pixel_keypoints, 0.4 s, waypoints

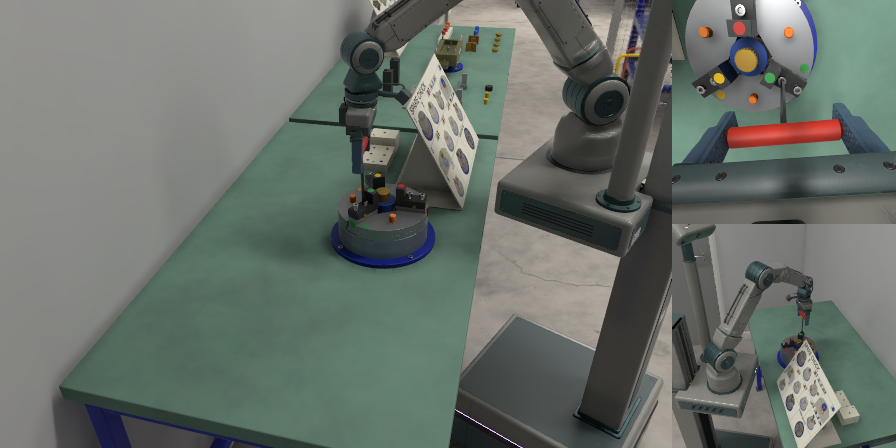R 54 -144 1305, 2 83 55, -19 54 -82, 95. Base. Camera 1679, -4 -84 -55

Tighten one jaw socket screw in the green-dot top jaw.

R525315498528378495520411501 B500500500
